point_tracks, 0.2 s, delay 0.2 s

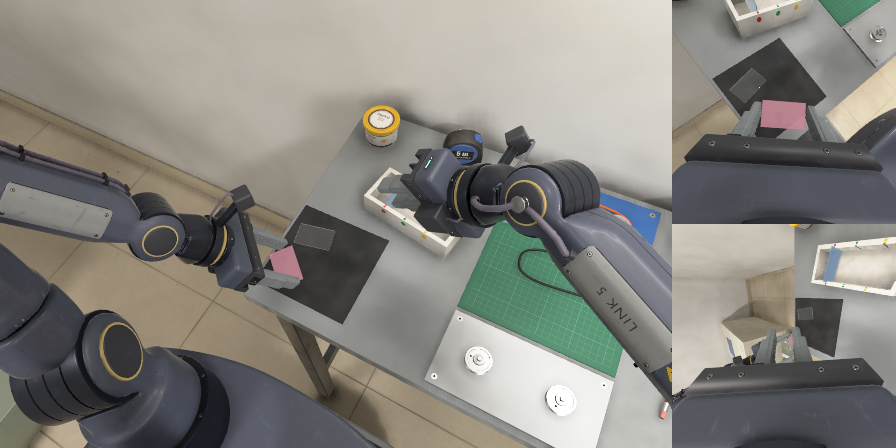R 79 -41 649, -56 -7 83, 64 59 48, 22. L -81 59 763, 66 25 71, 31 76 -56, 64. Camera 751, -9 -51 -86
0: (464.3, 194.1, 0.550)
1: (384.9, 182.0, 0.639)
2: (403.3, 201.7, 0.660)
10: (219.2, 244.0, 0.678)
11: (290.0, 283.6, 0.739)
12: (276.4, 239.9, 0.786)

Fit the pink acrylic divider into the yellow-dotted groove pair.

0: (464.1, 194.2, 0.550)
1: (384.8, 182.1, 0.639)
2: (403.2, 201.7, 0.660)
10: (225.0, 225.7, 0.678)
11: (300.7, 268.3, 0.719)
12: (293.3, 227.2, 0.770)
